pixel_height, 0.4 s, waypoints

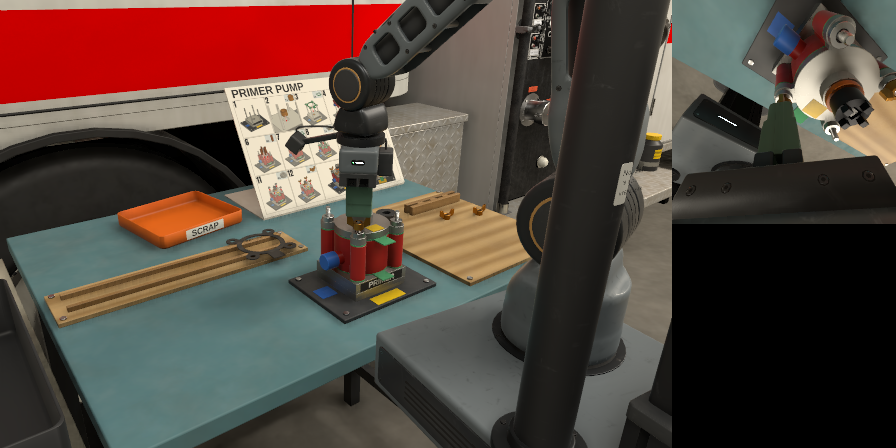R 37 311 790, 0 100 1, 11 -1 99, 0. Base. Camera 466, 0 39 92, 100 -1 0

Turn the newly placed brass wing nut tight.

R357208146500499501500 B500500500
